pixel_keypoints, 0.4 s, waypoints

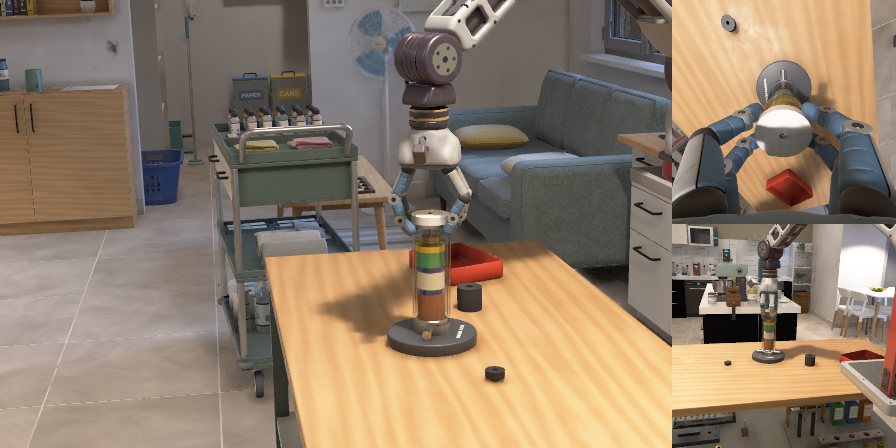R 143 1 1647, 3 97 23, -97 -2 23, 40, tips 19 -30 146, 18 26 146, -18 26 146, -18 -30 146. Camera 572, -3 -97 -23

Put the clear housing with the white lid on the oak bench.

R591222477606344478576343476t500514496i500477492m500477492r500527491
